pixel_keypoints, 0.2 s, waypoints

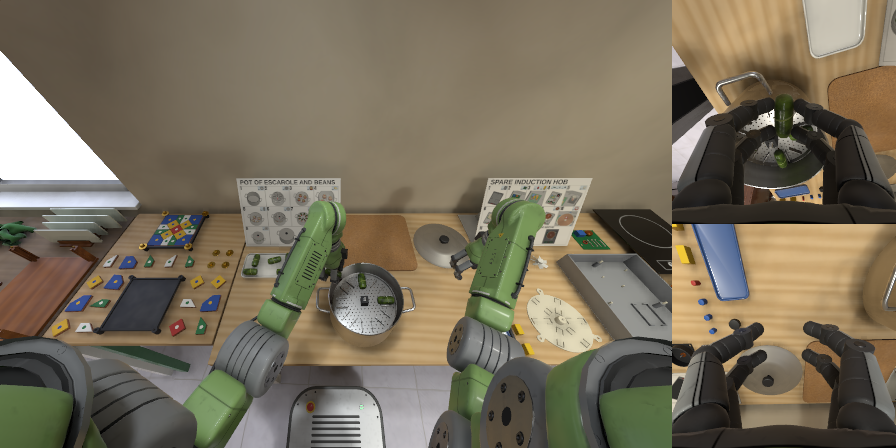R 412 148 701, 0 65 76, -100 0 0, 43, tips 18 -30 146, 18 30 146, -18 30 146, -18 -30 146. L -9 153 716, 5 66 75, 29 -73 62, 19, tips 18 17 146, 18 -18 146, -18 -17 146, -18 17 145. Base. Head 0 49. Camera 831, 0 -65 -76

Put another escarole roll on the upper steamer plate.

R649537500641569500619569500t500500500i500501500m500501500r500500500 L510552470512578466508588480t500497499i500505499m500503499r500497499 B500500500 E499500
